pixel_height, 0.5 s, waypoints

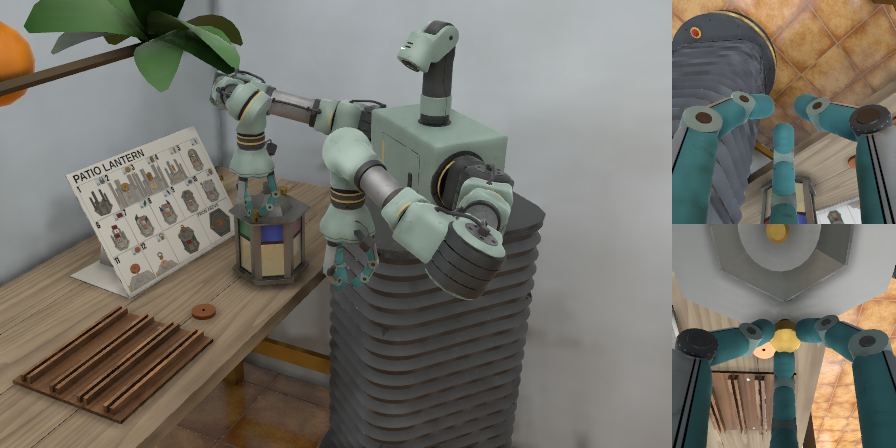R -174 665 1470, 0 100 0, 60 0 -80, 18, tips 0 -17 145, 16 10 145, -14 8 145. L 25 646 1133, 0 100 0, -63 0 -77, 19, tips 0 18 146, 15 -9 146, -14 -9 147. Base. Camera 854, 1 43 90, 100 -1 0

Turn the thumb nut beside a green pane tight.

R253207194500559500503t500498500i502501500m498502500 L345278209500500500501t500500500i500500500m500500500 B500500500
